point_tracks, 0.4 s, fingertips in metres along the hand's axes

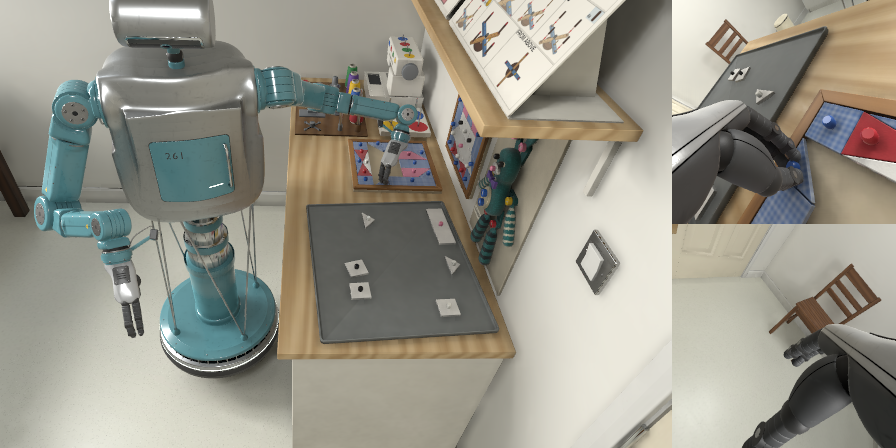R -477 211 1127, -6 74 67, 30 65 -69, 96, tips 15 -12 123, 21 106 124, 4 106 125. L 170 -155 1610, -7 74 67, 35 -61 71, 6, tips 15 -35 125, 25 -56 126, 7 -57 125. Base. Camera 986, 6 -74 -67
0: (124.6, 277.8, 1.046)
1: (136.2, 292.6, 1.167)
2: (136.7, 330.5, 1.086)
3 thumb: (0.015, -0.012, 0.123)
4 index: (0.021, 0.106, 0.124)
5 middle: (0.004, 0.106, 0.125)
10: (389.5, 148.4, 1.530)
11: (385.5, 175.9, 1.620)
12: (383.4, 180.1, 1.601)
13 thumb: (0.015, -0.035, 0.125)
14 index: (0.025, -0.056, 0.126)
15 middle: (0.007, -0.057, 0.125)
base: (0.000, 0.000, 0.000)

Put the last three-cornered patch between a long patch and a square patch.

0: (124.6, 277.8, 1.046)
1: (136.3, 292.7, 1.167)
2: (136.8, 330.5, 1.086)
10: (389.5, 148.1, 1.529)
11: (385.7, 175.4, 1.620)
12: (383.3, 180.1, 1.599)
13 thumb: (0.015, -0.033, 0.125)
14 index: (0.024, -0.058, 0.125)
15 middle: (0.007, -0.060, 0.126)
